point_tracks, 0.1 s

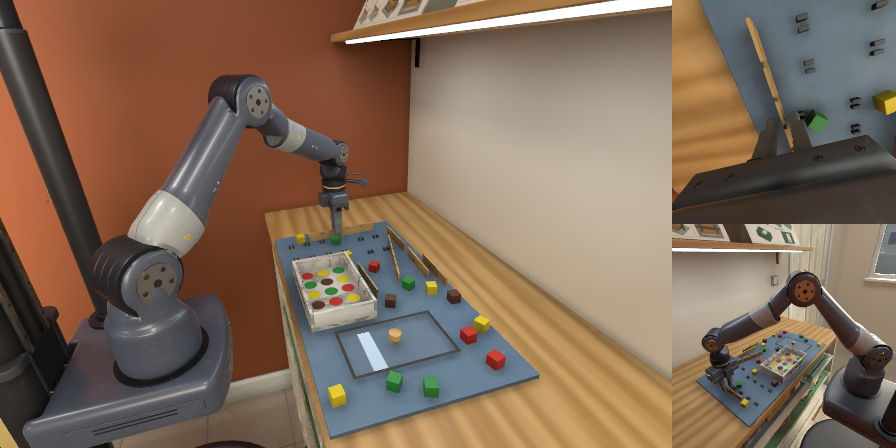R 2 11 1097, 5 91 41, 30 38 -88, 20. Base. Camera 509, -5 -91 -42
0: (333.5, 188.4, 1.047)
1: (333.8, 224.2, 1.114)
2: (337.9, 229.5, 1.079)
base: (0.000, 0.000, 0.000)

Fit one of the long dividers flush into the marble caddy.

0: (333.5, 189.4, 1.048)
1: (333.7, 225.1, 1.115)
2: (337.8, 230.4, 1.080)
base: (0.000, 0.000, -0.001)
